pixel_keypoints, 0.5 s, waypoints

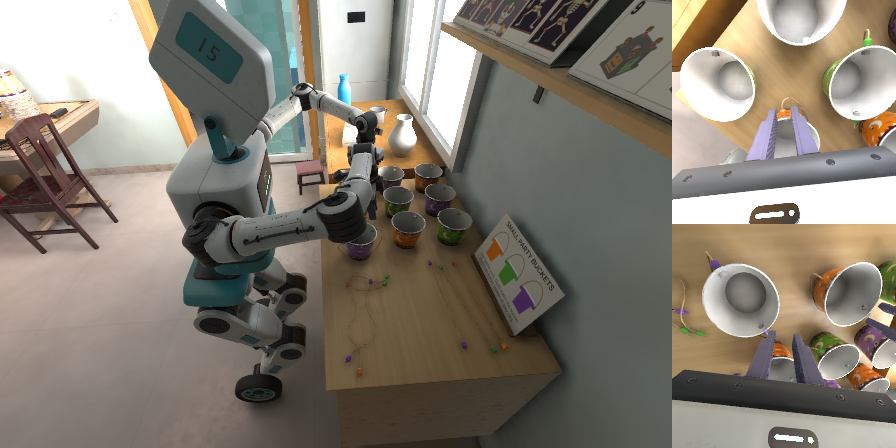R 128 -41 1033, 20 58 79, 14 -81 56, 29. L 113 -156 1200, 4 75 66, 85 32 -41, 24. Base. Camera 799, -4 -74 -67

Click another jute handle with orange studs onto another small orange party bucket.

R565471441562504468577489439 L523415411525463408517451427 B500500500
